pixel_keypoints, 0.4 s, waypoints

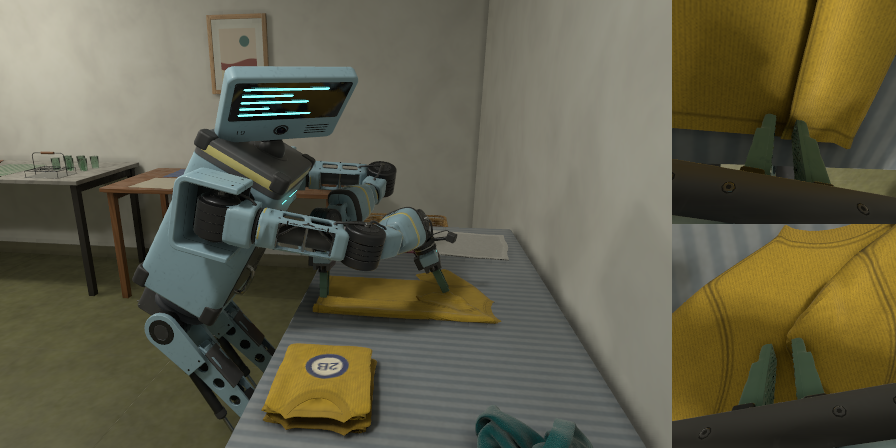R 316 183 1397, 45 88 14, -17 24 -96, 18. L -33 196 1375, -2 100 10, -16 9 -98, 18. Base. Camera 1388, -1 -96 -29

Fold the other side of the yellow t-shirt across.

R589537506606584512607594507 L488536501487600507490593513 B500500500
